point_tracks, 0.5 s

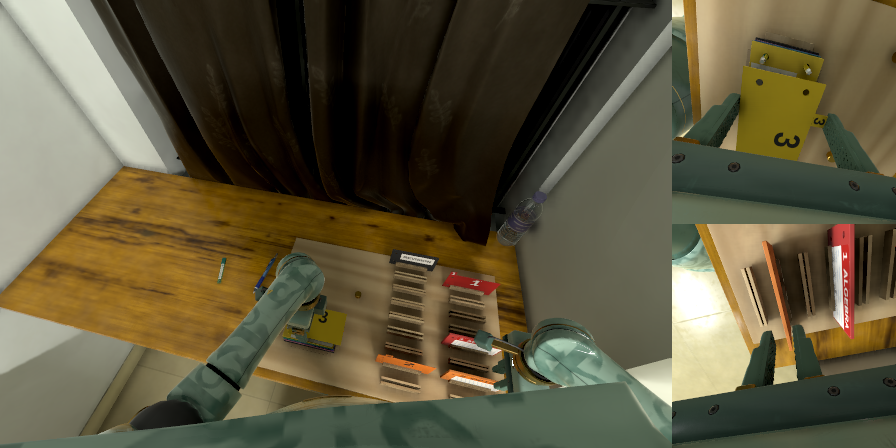R 331 310 600, 0 60 80, 22 -78 58, 20. L -65 223 714, 1 60 80, 22 -78 59, 89. Base. Camera 1541, 0 -60 -80
0: (531.0, 363.6, 0.504)
1: (500.4, 387.7, 0.588)
2: (498.5, 366.3, 0.612)
10: (303.1, 295.8, 0.618)
11: (313.7, 295.2, 0.746)
12: (301.1, 339.2, 0.682)
base: (0.000, 0.000, 0.000)

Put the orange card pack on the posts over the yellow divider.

0: (521.8, 367.3, 0.529)
1: (493.7, 389.9, 0.614)
2: (492.1, 369.3, 0.637)
10: (296.3, 296.1, 0.620)
11: (307.7, 295.6, 0.747)
12: (294.6, 338.1, 0.686)
